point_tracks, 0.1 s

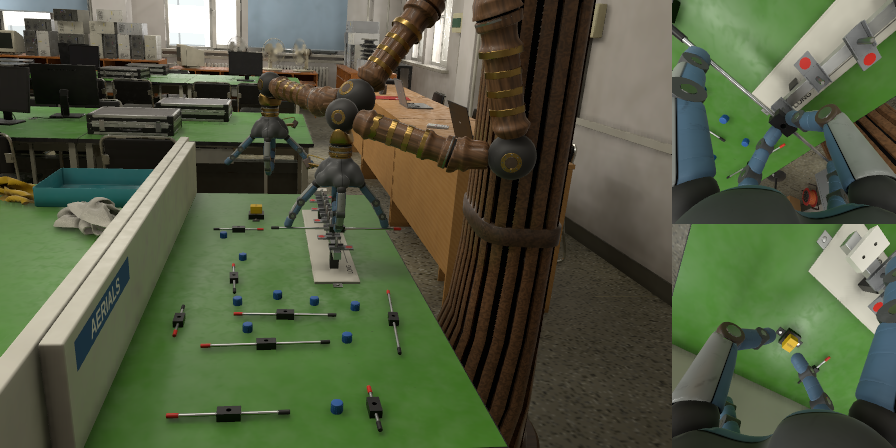R -228 -192 2019, -4 95 31, -3 31 -95, 39, tips 0 -30 179, 145 0 157, 0 29 179, -145 0 159. L 3 2 1524, -4 95 31, -11 -31 94, 14, tips 0 16 176, 126 0 172, 0 -18 176, -125 0 172. Base. Camera 624, 4 -95 -31
0: (268.9, 132.4, 1.981)
1: (269.9, 165.3, 2.047)
2: (267.6, 169.1, 1.991)
3: (0.000, -0.030, 0.179)
4: (0.145, 0.000, 0.157)
5: (0.000, 0.029, 0.179)
6: (-0.145, 0.000, 0.159)
10: (338.2, 178.7, 1.487)
11: (335.5, 221.6, 1.541)
12: (336.9, 225.7, 1.508)
13: (0.000, 0.016, 0.176)
14: (0.126, 0.000, 0.172)
15: (0.000, -0.018, 0.176)
16: (-0.125, 0.000, 0.172)
base: (0.000, 0.000, 0.000)

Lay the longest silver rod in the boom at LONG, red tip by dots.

0: (268.9, 132.4, 1.981)
1: (270.0, 165.3, 2.047)
2: (267.6, 169.1, 1.991)
4: (0.146, 0.000, 0.157)
6: (-0.146, 0.000, 0.158)
10: (337.9, 180.6, 1.487)
11: (335.4, 224.1, 1.534)
12: (336.2, 226.6, 1.515)
13: (0.000, -0.018, 0.147)
14: (0.119, 0.000, 0.176)
15: (0.000, 0.032, 0.128)
16: (-0.117, 0.000, 0.176)
